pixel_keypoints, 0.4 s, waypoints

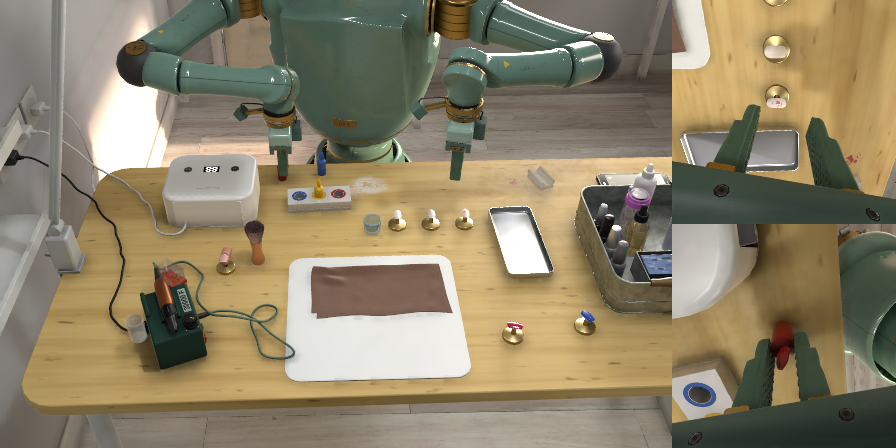R -117 -128 1628, 2 75 66, -4 -66 75, 19. L 238 -113 1435, 2 75 66, 22 -65 73, 42. Base. Camera 1753, -2 -76 -66

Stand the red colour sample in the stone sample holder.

R443342498447414502447406493 L625336500620399500617427500 B500500499
